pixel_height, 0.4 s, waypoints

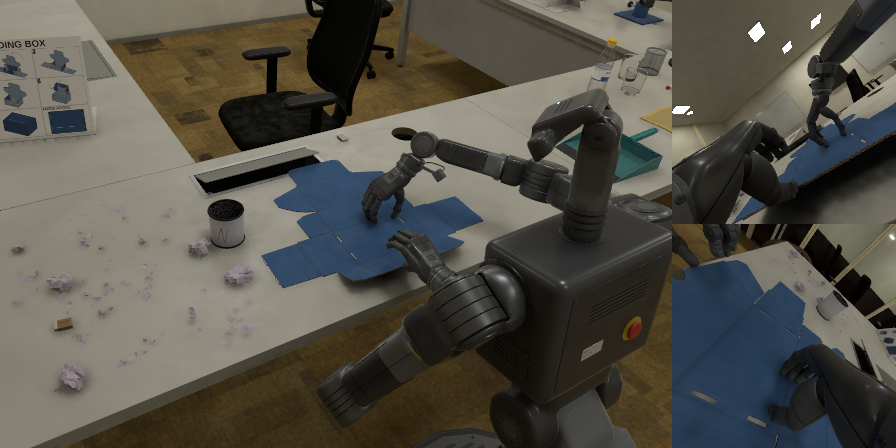R 183 946 1255, -1 100 1, -90 -1 -44, 44, tips 15 17 124, 20 76 125, 4 77 125, -12 77 122, -28 79 109. L 212 888 1042, -40 63 66, 32 77 -55, 40, tips 12 -17 124, 21 -73 125, 4 -72 125, -12 -73 122, -28 -75 109. Base. Camera 963, 3 61 79, 100 -6 0

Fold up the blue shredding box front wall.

R384221003500499499485t503505500i501500500m500500500r500500500l500500500 L401245086491500495477t508485498i500501500m500500500r500500500l500500500 B500500500
